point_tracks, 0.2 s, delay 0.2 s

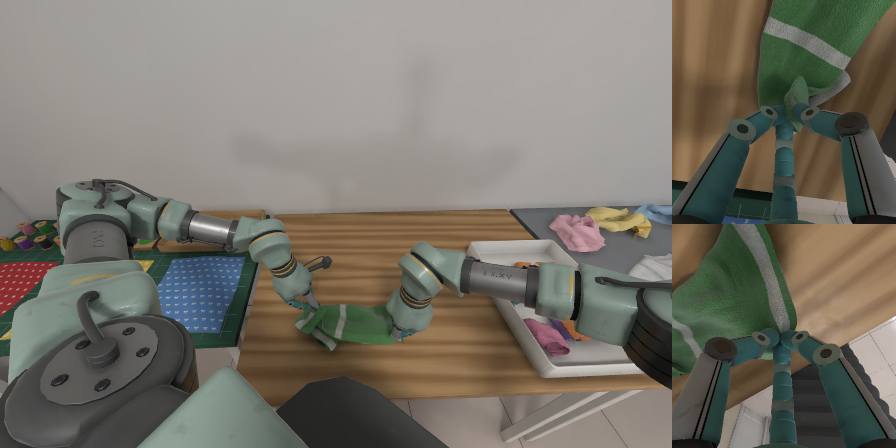R 151 254 593, -2 75 66, 37 62 -69, 0, tips 0 -14 147, 5 2 149, -5 0 148. L -72 208 654, 28 74 62, 70 29 -66, 2, tips 0 17 147, 5 0 148, -4 -2 149. Base. Head 37 39. Camera 1440, 0 -77 -63
0: (410.3, 303.4, 0.514)
1: (396.9, 327.0, 0.600)
2: (401.7, 334.9, 0.586)
3: (0.000, -0.014, 0.147)
4: (0.005, 0.002, 0.149)
5: (-0.005, 0.000, 0.148)
10: (289.3, 275.0, 0.580)
11: (309.9, 305.4, 0.647)
12: (304.5, 301.1, 0.661)
13: (0.000, 0.017, 0.147)
14: (0.005, 0.000, 0.148)
15: (-0.004, -0.002, 0.149)
base: (0.000, 0.000, 0.000)
head: (0.650, 0.682)

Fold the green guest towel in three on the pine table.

0: (412.6, 301.5, 0.511)
1: (396.3, 321.2, 0.605)
2: (405.8, 337.0, 0.577)
3: (0.000, 0.004, 0.137)
4: (-0.022, -0.013, 0.128)
5: (0.022, -0.012, 0.128)
10: (289.3, 274.5, 0.579)
11: (312.0, 306.6, 0.640)
12: (302.7, 299.1, 0.666)
13: (0.000, -0.001, 0.138)
14: (-0.022, 0.013, 0.128)
15: (0.022, 0.013, 0.128)
head: (0.649, 0.682)
